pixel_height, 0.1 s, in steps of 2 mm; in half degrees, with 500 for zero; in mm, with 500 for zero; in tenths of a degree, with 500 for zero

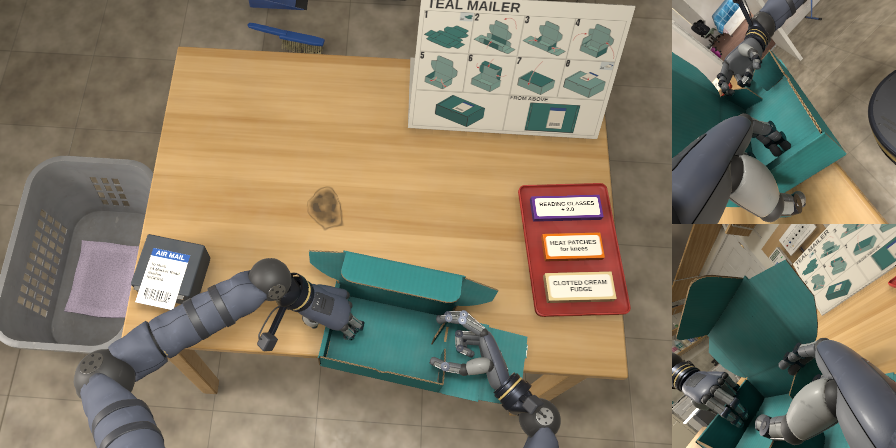R 186 1307 317, -98 10 20, 18 -16 97, 64, tips 23 10 125, 24 89 126, 7 89 125, -10 40 64, -21 40 58. L -19 1342 355, 2 100 2, -97 1 22, 52, tips 15 -13 124, 23 -80 126, 6 -80 125, -10 -40 60, -22 -39 60. Base. Camera 2124, -1 92 39, 100 1 0

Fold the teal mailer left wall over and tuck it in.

R438342406500500500505t492495500i500500500m499499500r500500499l501500499 L328330381497500502448t503458487i498522495m499521494r499499500l501500497 B500500500
